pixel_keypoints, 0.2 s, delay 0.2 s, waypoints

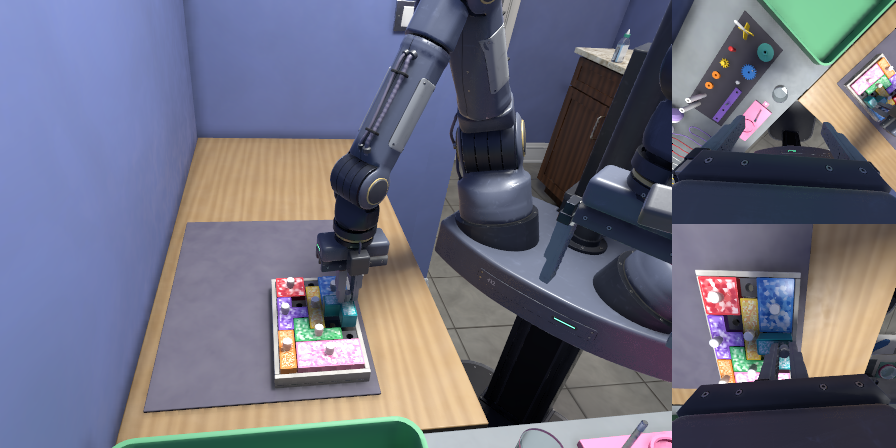R 20 121 805, -7 83 55, 97 -8 25, 13. L 269 74 451, -7 83 56, -71 -43 55, 110. Base. Camera 627, 7 -83 -56

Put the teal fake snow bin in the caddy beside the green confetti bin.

R515526508504609509515607505 L828453500 B500500501
